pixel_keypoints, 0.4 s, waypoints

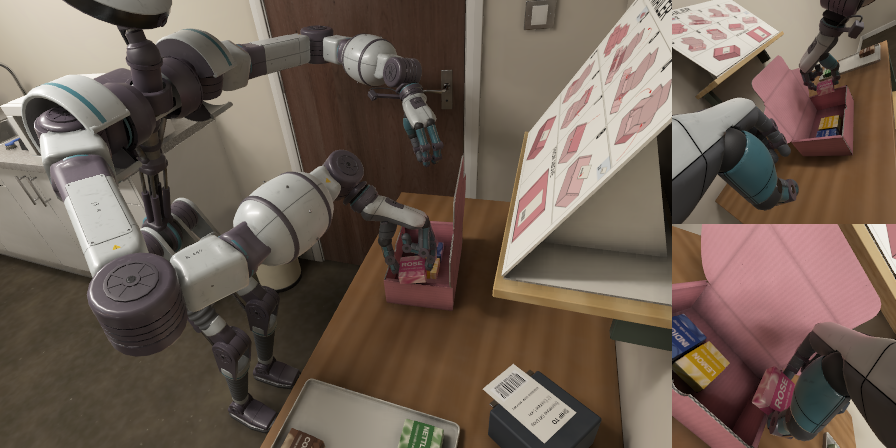R 168 86 910, 22 94 28, 94 -12 -32, 34, tips 21 19 153, 22 90 155, 9 56 79. L 242 -182 1146, 23 91 35, -21 -31 93, 36, tips 21 -30 153, 30 -87 155, 5 -86 154. Base. Camera 1576, -16 -80 -58

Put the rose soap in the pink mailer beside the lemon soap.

R584489554576561555593564560t502520497i502483497m500500500 L580334500582397503592402497t499501500m500501500
